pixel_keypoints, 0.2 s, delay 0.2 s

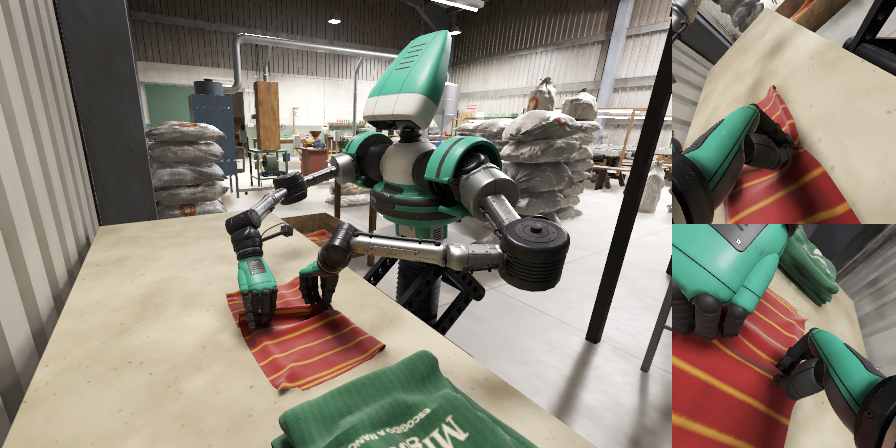R -156 209 740, -1 96 26, 48 24 -85, 0, tips 15 31 124, 21 46 124, 5 46 125, -12 47 121, -28 88 110. L -30 190 808, -2 95 31, 49 28 -83, 0, tips 14 -36 125, 21 -49 125, 5 -48 126, -12 -47 122, -27 -49 110. Base. Camera 1268, 1 -96 -29

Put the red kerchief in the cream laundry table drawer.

R428545488t505536483i498481489m500490494r500500500l500501500 L487530491489601491485595492t506458478i497522489m501513493r500500500l499499500 B500500500
